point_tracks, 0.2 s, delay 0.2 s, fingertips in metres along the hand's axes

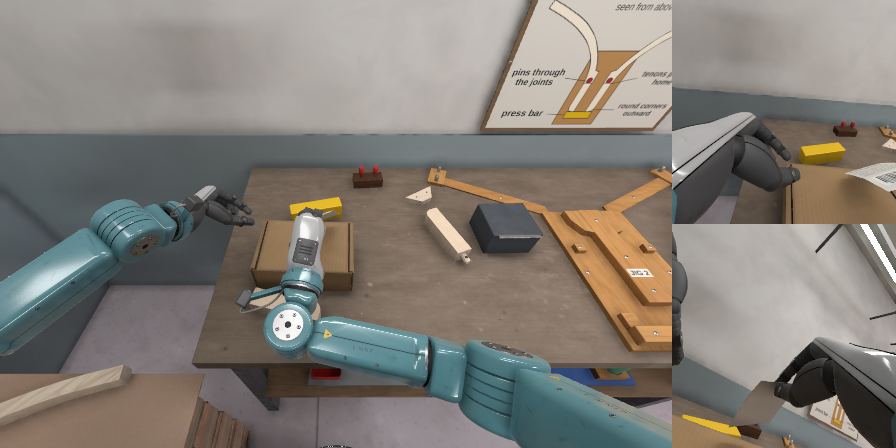R -49 -8 564, 4 -31 95, 22 -92 -31, 0, tips 12 45 123, 17 53 125, 7 45 63. L -186 -18 604, 68 29 68, 33 71 -63, 6, tips 15 -32 125, 16 -62 125, 6 -43 74. Base. Head 0 48. Camera 1383, 0 -67 -74
0: (300.6, 242.0, 0.450)
1: (309.0, 223.5, 0.567)
2: (311.0, 214.0, 0.561)
3 thumb: (0.012, 0.045, 0.123)
4 index: (0.017, 0.053, 0.125)
5 middle: (0.007, 0.045, 0.063)
10: (186.8, 193.9, 0.523)
11: (246.6, 218.9, 0.596)
12: (245.0, 210.3, 0.612)
13 thumb: (0.015, -0.032, 0.125)
14 index: (0.016, -0.062, 0.125)
15 middle: (0.006, -0.043, 0.074)
base: (0.000, 0.000, 0.000)
head: (0.003, 0.838)

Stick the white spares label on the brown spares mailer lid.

0: (287.1, 241.8, 0.451)
1: (298.0, 223.5, 0.568)
2: (299.9, 214.0, 0.562)
3 thumb: (0.021, 0.054, 0.120)
4 index: (0.018, 0.042, 0.121)
5 middle: (0.007, 0.044, 0.063)
10: (186.9, 193.8, 0.523)
11: (246.7, 218.8, 0.596)
12: (245.1, 210.2, 0.612)
14 index: (0.016, -0.062, 0.126)
